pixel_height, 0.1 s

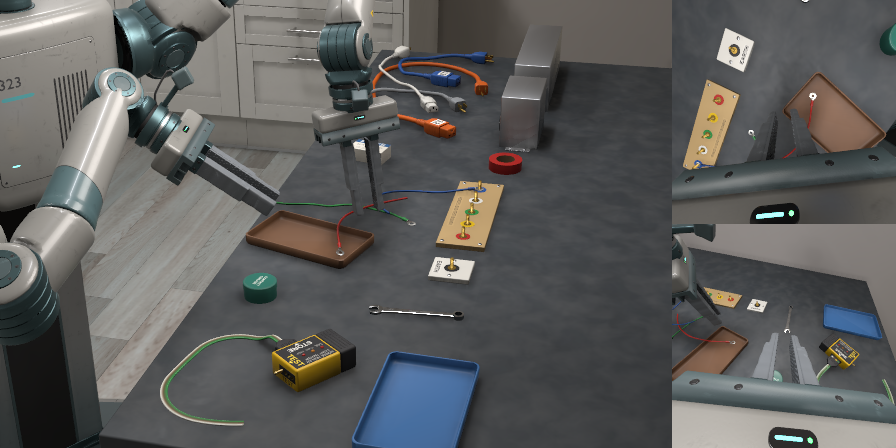R -111 687 1456, 81 57 -9, -13 3 -99, 20. L 39 782 1638, 13 99 -10, -95 9 -31, 24. Camera 855, -1 45 89, 100 2 0

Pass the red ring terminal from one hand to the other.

R275204149498506502500 L350213071509519509500
